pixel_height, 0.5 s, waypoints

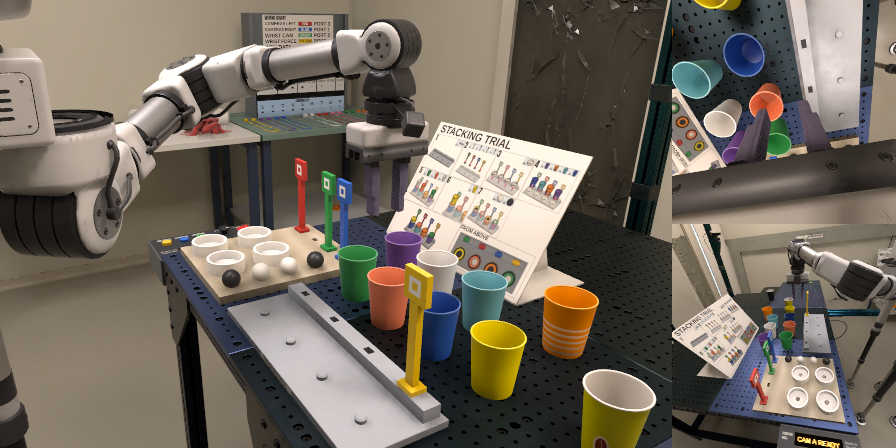R 74 253 771, 0 100 0, -87 0 -50, 33. Base. Camera 492, 0 35 94, 100 -1 0

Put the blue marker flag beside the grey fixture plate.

R357176232500500500497 B500500500
